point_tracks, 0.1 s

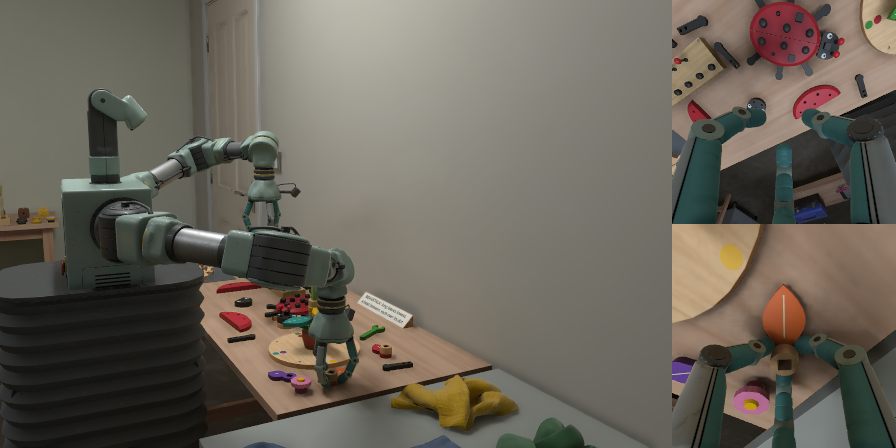R -11 329 1269, -1 99 17, 55 14 -82, 24, tips 0 -19 146, 18 10 146, -17 10 146. L -204 21 1694, -1 99 17, 44 15 -88, 43, tips 0 29 146, 25 -15 146, -25 -14 146. Base. Camera 549, 1 -99 -17
0: (330.3, 322.9, 1.249)
1: (324.2, 372.9, 1.287)
2: (335.5, 380.2, 1.251)
3: (0.000, -0.019, 0.146)
4: (0.018, 0.010, 0.146)
5: (-0.017, 0.010, 0.146)
10: (263.4, 188.6, 1.674)
11: (267.5, 232.3, 1.666)
12: (260.1, 228.6, 1.721)
13: (0.000, 0.029, 0.146)
14: (0.025, -0.015, 0.146)
15: (-0.025, -0.014, 0.146)
base: (0.000, 0.000, 0.000)

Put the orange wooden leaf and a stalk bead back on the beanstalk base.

0: (330.4, 323.2, 1.248)
1: (326.1, 374.5, 1.280)
2: (333.5, 379.3, 1.256)
3: (0.000, -0.007, 0.140)
4: (0.001, 0.001, 0.137)
5: (-0.002, 0.001, 0.137)
